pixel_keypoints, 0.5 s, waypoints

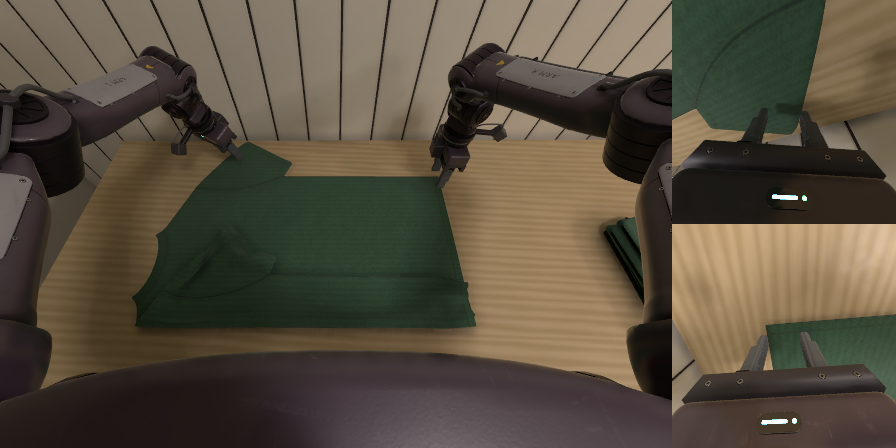R 269 -128 740, 0 53 85, 0 85 -53, 47. L -293 -200 783, 15 30 94, -85 -44 27, 46. Base. Head 0 58. Camera 602, 0 -53 -85

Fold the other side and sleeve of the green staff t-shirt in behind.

R614382529596419525600446526 L373360530389390526406403527 E499500
